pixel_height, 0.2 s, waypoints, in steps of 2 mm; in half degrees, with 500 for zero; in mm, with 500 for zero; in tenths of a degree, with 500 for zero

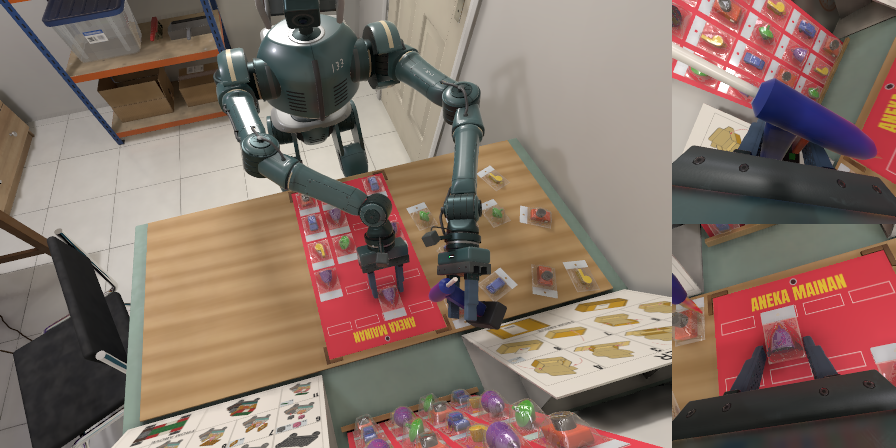R 88 793 288, 14 81 -57, -97 1 -23, 53. L 212 661 190, -11 30 -95, -29 90 32, 43. Base. Camera 1661, -4 86 51, 100 5 0

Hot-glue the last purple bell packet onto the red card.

R387288435500498500503 L461312500500500500497 B500500500
